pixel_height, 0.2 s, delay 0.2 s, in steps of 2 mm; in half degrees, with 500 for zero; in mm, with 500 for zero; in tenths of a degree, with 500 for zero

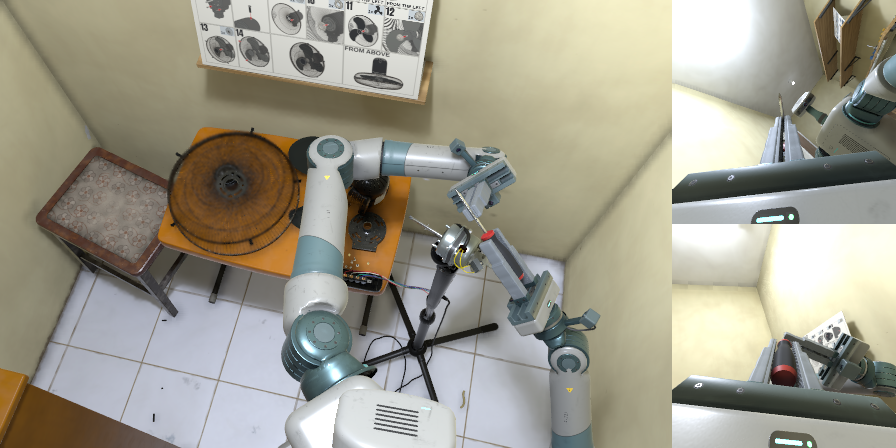R 250 1010 451, -57 -50 65, 48 43 76, 29. L 216 985 500, -30 -62 -73, -76 61 -20, 4. Base. Camera 2259, -3 90 44, 100 3 0

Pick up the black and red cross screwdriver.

R491241625500500500490 L472210637500500500518
